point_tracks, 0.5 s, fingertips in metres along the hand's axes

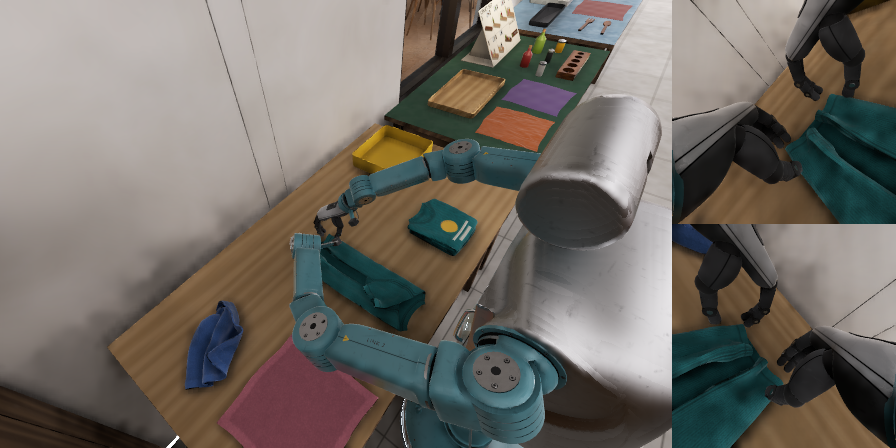R -21 32 1134, 3 72 69, -94 -21 27, 35, tips 16 22 124, 21 72 126, 4 72 126. L -91 107 1078, 14 62 78, 53 61 -58, 34, tips 15 -23 124, 21 -71 125, 5 -71 125. Base. Camera 1719, -7 -66 -75
0: (326.9, 205.1, 1.052)
1: (336.4, 234.4, 1.127)
2: (320.9, 230.7, 1.142)
3 thumb: (0.016, 0.022, 0.124)
4 index: (0.021, 0.072, 0.126)
5 middle: (0.004, 0.072, 0.126)
10: (297.5, 234.4, 0.985)
11: (310.3, 262.5, 1.063)
12: (302.1, 251.2, 1.094)
13 thumb: (0.015, -0.023, 0.124)
14 index: (0.021, -0.071, 0.125)
15 middle: (0.005, -0.071, 0.125)
base: (0.000, 0.000, 0.000)

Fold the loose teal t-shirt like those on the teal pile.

0: (326.3, 207.0, 1.059)
1: (335.9, 236.2, 1.134)
2: (320.7, 232.4, 1.149)
3 thumb: (0.015, 0.022, 0.125)
4 index: (0.022, 0.071, 0.126)
10: (297.6, 235.0, 0.995)
11: (310.5, 262.9, 1.072)
12: (302.1, 251.7, 1.104)
13 thumb: (0.015, -0.022, 0.124)
14 index: (0.021, -0.072, 0.125)
